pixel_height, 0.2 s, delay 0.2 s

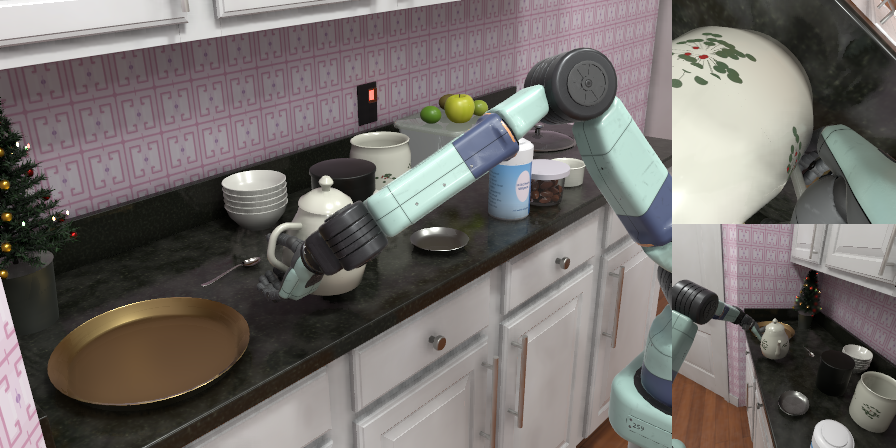R -127 472 1029, -68 -5 73, 0 100 6, 48, tips 15 15 124, 21 78 126, 4 80 125, -13 80 121, -28 82 109. Camera 583, -2 38 93, 100 5 0

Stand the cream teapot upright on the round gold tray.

R252250134501491498508t493493499i502500500m500500500l500499500
